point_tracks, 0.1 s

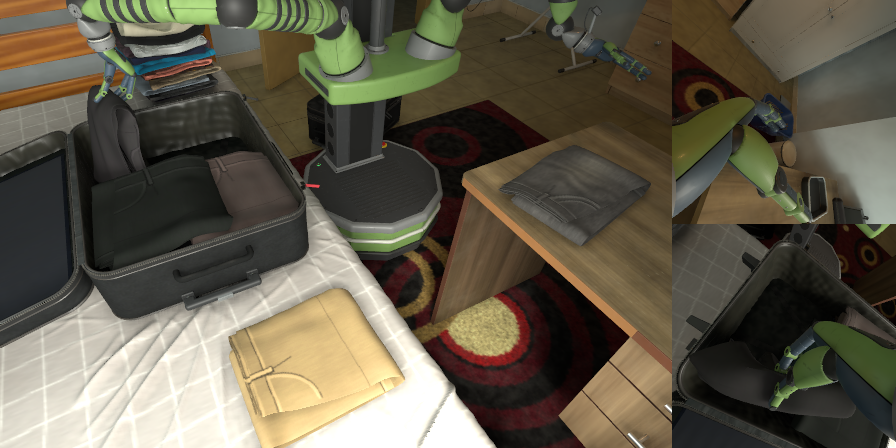R -634 -347 1215, -48 77 42, 75 11 65, 13, tips 13 13 147, 23 40 144, 4 42 145. L 872 -452 1268, 40 72 -56, -81 -1 -59, 118, tips 15 27 141, 23 -110 144, 6 -110 144. Camera 935, 0 -71 -71
0: (119.4, 58.5, 1.164)
1: (101.1, 96.7, 1.204)
2: (114.2, 100.2, 1.226)
3: (0.013, 0.013, 0.147)
4: (0.023, 0.040, 0.144)
5: (0.004, 0.042, 0.145)
10: (603.6, 47.4, 1.336)
11: (624.3, 62.4, 1.228)
12: (643.5, 73.0, 1.309)
13: (0.015, 0.027, 0.141)
14: (0.023, -0.110, 0.144)
15: (0.006, -0.110, 0.144)

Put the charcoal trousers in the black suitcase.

0: (137.4, 76.0, 1.213)
1: (122.3, 112.9, 1.258)
2: (129.7, 114.7, 1.271)
3: (0.016, 0.038, 0.148)
4: (0.017, 0.023, 0.134)
5: (0.006, 0.032, 0.138)
10: (603.6, 47.4, 1.336)
11: (624.4, 62.3, 1.228)
12: (643.6, 73.1, 1.309)
